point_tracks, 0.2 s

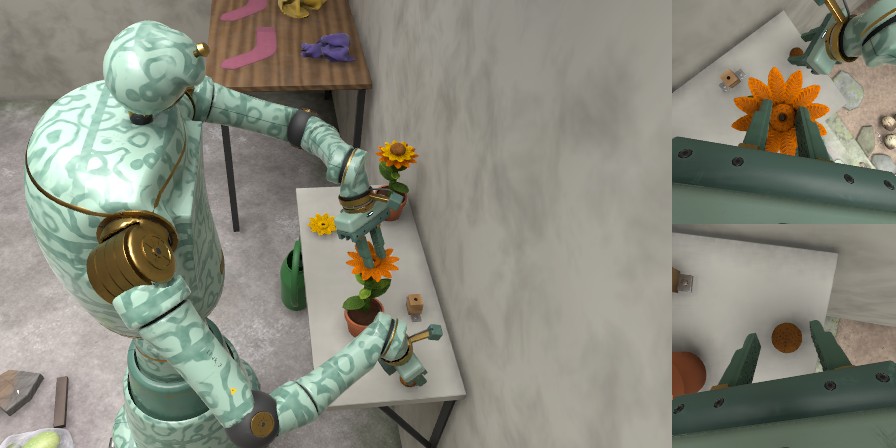R 165 313 1225, 35 49 80, 48 64 -60, 58. L 79 69 1165, 28 86 43, -68 49 -54, 28. Base. Camera 1131, 5 -70 -71
0: (396.8, 349.9, 1.129)
1: (401.3, 353.2, 1.248)
2: (421.4, 381.9, 1.201)
10: (358.4, 205.6, 1.113)
11: (365.9, 262.5, 1.152)
12: (380.8, 250.3, 1.178)
base: (0.000, 0.000, 0.000)

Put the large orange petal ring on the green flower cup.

0: (396.8, 350.0, 1.129)
1: (401.3, 353.2, 1.248)
2: (421.4, 381.9, 1.201)
10: (357.7, 208.9, 1.119)
11: (366.2, 264.6, 1.160)
12: (379.1, 254.0, 1.183)
